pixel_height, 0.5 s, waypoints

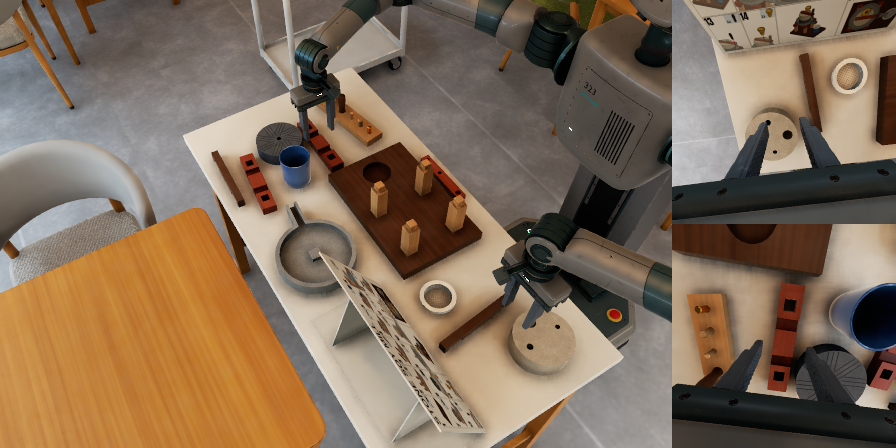R -96 1185 1204, 0 100 0, -86 0 -50, 68. L 332 1081 562, 0 100 0, -51 0 86, 51. Base. Camera 1258, -3 81 59, 100 4 0

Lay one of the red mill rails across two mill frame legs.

R319143017 L518310177
